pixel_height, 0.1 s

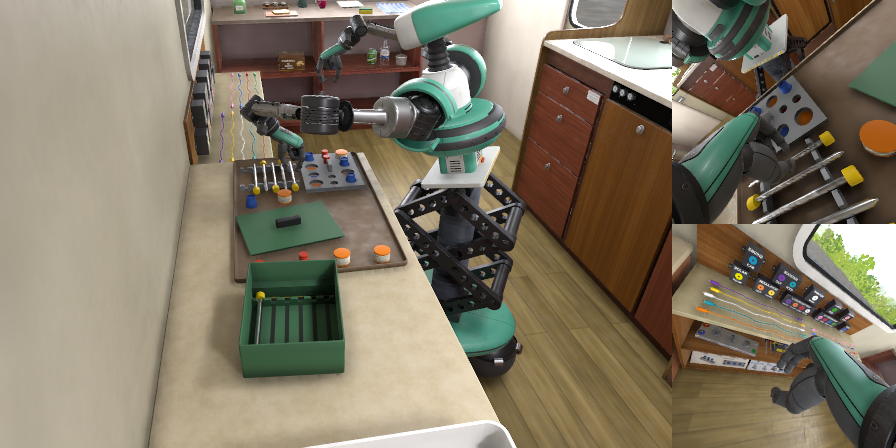R -24 600 1945, 0 100 -1, -97 0 25, 30, tips 15 25 124, 24 69 125, 7 69 125, -10 40 66, -21 39 60. L -134 730 1460, 0 100 0, -99 0 -16, 5, tips 15 -32 124, 16 -61 126, 7 -44 74, -10 -40 66, -22 -39 59. Base. Camera 779, 0 54 84, 100 0 0

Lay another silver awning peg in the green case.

R328078179500500500501t500500500i500500500m500500500r500500500l500500500 L292170041500500500500t500500500i500500500m500500500r500500500l500500500 B500500500
